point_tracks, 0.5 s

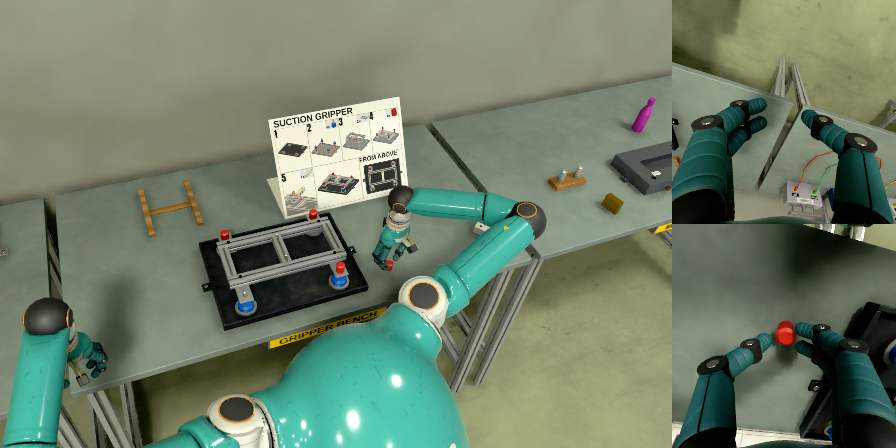R 152 101 1601, -6 69 72, -80 39 -45, 25, tips 0 -22 145, 12 20 147, -12 20 147. L -508 298 1126, -14 60 78, -79 41 -46, 38, tips 0 28 145, 12 -27 147, -12 -27 147. Base. Camera 1242, 6 -70 -72
0: (394.9, 229.7, 1.514)
1: (395.1, 255.7, 1.611)
2: (382.8, 262.4, 1.590)
3: (0.000, -0.022, 0.145)
4: (0.012, 0.020, 0.147)
5: (-0.012, 0.020, 0.147)
10: (63.4, 347.9, 1.032)
11: (62.7, 382.1, 1.113)
12: (92.0, 366.5, 1.139)
13: (0.000, 0.028, 0.145)
14: (0.012, -0.027, 0.147)
15: (-0.012, -0.027, 0.147)
base: (0.000, 0.000, 0.000)

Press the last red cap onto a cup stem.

0: (394.6, 231.8, 1.520)
1: (393.0, 258.5, 1.613)
2: (384.3, 263.3, 1.599)
3: (0.000, -0.020, 0.145)
4: (0.012, 0.010, 0.147)
5: (-0.012, 0.011, 0.147)
10: (63.4, 348.0, 1.032)
11: (62.7, 382.1, 1.113)
12: (91.9, 366.5, 1.139)
15: (-0.012, -0.027, 0.146)
